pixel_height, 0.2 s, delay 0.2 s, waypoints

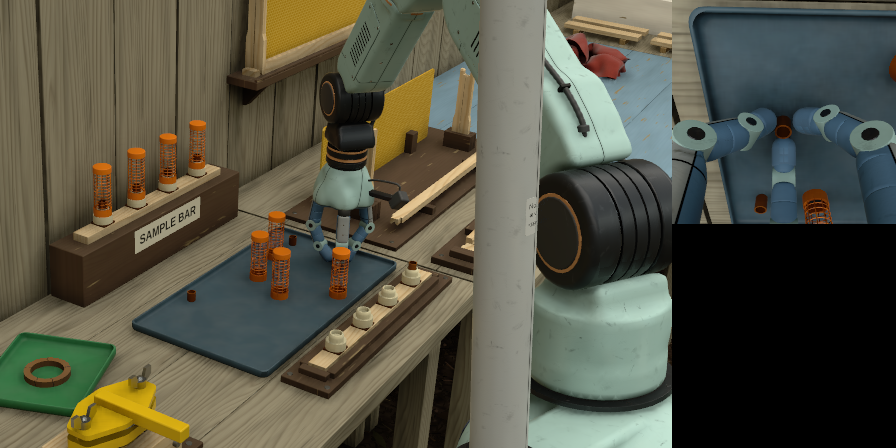R 58 753 1513, 0 100 0, -85 0 -53, 15, tips 0 -15 147, 14 8 146, -13 8 147. Base. Camera 776, 3 42 91, 100 -7 0

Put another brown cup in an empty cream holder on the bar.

R338246037500500500485t500506498i493496497m508495497 B500500500
